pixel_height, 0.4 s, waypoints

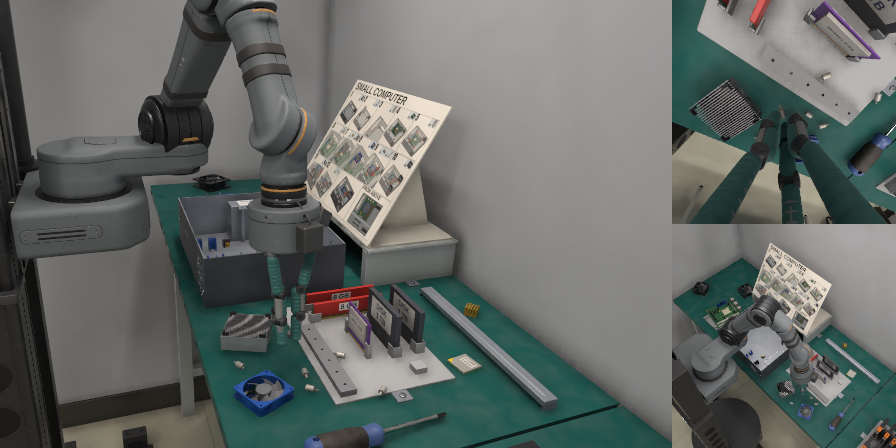R -51 443 715, 4 100 -8, 99 -3 14, 12. Base. Camera 491, 2 35 94, 100 -5 0

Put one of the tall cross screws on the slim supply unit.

R286284083470459499498 B500500500
